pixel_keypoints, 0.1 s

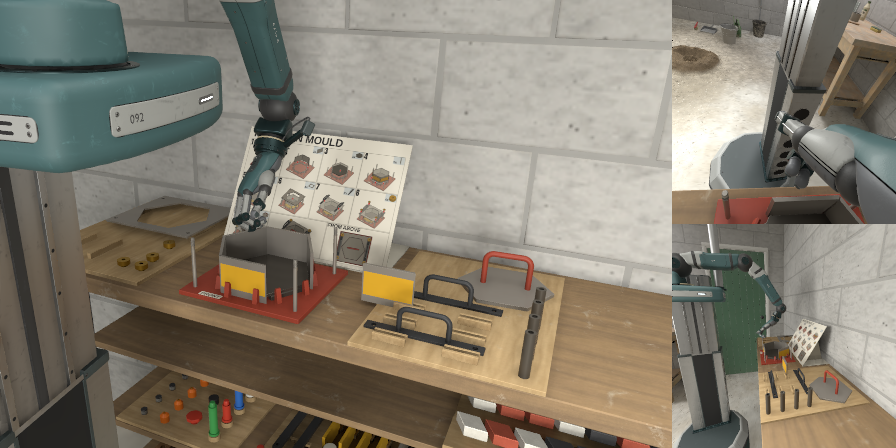R -114 3 1087, 37 92 13, -78 39 -49, 0, tips 64 96 80, 23 69 99, 5 71 104. Base. Camera 553, 3 -94 -35

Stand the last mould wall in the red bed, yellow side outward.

R422414507455498497445505500t500500500i500500500m500500500
